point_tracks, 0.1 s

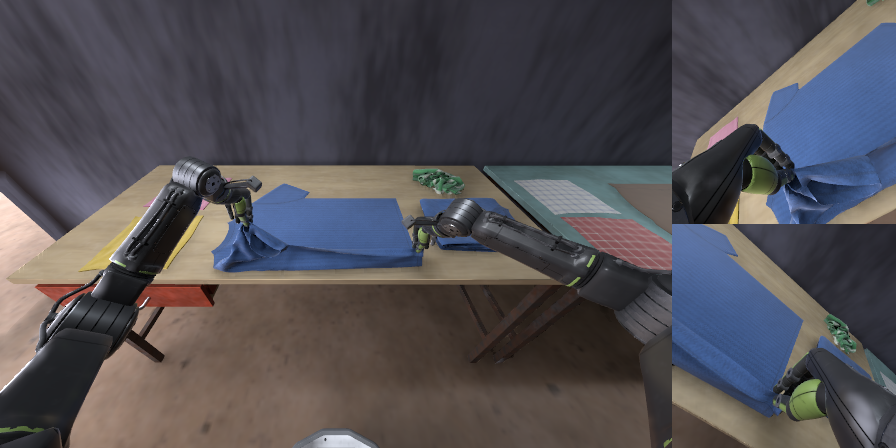R 247 68 677, 0 76 65, -2 -65 76, 0, tips 15 38 125, 22 51 126, 2 51 125, -13 47 121, -28 49 109. L -257 -10 649, 0 77 64, -1 64 -77, 0, tips 14 -41 125, 21 -51 126, 3 -48 125, -13 -47 121, -27 -49 109. Base. Head 0 40. Camera 1370, 0 -76 -65
0: (427.1, 214.2, 0.600)
1: (417.7, 247.9, 0.670)
2: (415.7, 243.1, 0.685)
3: (0.015, 0.038, 0.125)
4: (0.022, 0.051, 0.126)
5: (0.002, 0.051, 0.125)
6: (-0.013, 0.047, 0.121)
7: (-0.028, 0.049, 0.109)
10: (234.3, 183.1, 0.573)
11: (245.2, 221.9, 0.642)
12: (247.4, 217.6, 0.657)
13: (0.014, -0.041, 0.125)
14: (0.021, -0.051, 0.126)
15: (0.003, -0.048, 0.125)
16: (-0.013, -0.047, 0.121)
17: (-0.027, -0.049, 0.109)
base: (0.000, 0.000, 0.000)
head: (0.000, 0.699)

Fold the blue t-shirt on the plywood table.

0: (426.5, 212.6, 0.604)
1: (417.2, 246.3, 0.674)
2: (415.3, 241.5, 0.689)
3: (0.020, 0.074, 0.107)
4: (0.019, 0.029, 0.116)
5: (0.005, 0.042, 0.121)
10: (236.9, 180.1, 0.587)
11: (247.3, 218.2, 0.657)
12: (249.4, 214.0, 0.672)
13: (0.019, -0.076, 0.106)
14: (0.019, -0.030, 0.116)
15: (0.005, -0.041, 0.121)
17: (-0.027, -0.050, 0.109)
head: (0.001, 0.699)
